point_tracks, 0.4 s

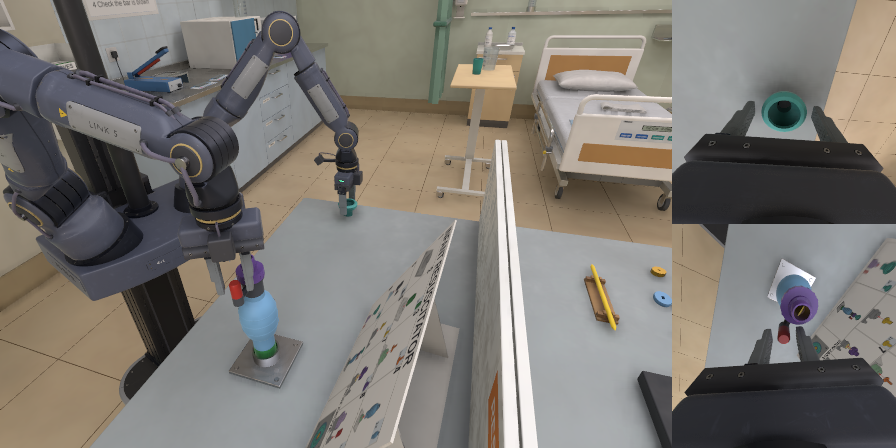R -160 94 596, 3 84 54, 98 -13 15, 34. L 37 -64 1201, 3 85 53, 32 -51 79, 82. Base. Camera 625, -3 -85 -53
0: (218.9, 217.8, 0.532)
1: (216.4, 285.1, 0.592)
2: (251.1, 279.9, 0.600)
10: (346.2, 168.0, 1.137)
11: (351.4, 195.5, 1.241)
12: (341.8, 210.7, 1.160)
base: (0.000, 0.000, 0.000)

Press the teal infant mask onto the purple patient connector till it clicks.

0: (200.9, 198.9, 0.516)
1: (200.7, 270.1, 0.577)
2: (236.5, 264.6, 0.585)
10: (346.2, 168.3, 1.137)
11: (349.7, 198.6, 1.226)
12: (343.8, 207.9, 1.177)
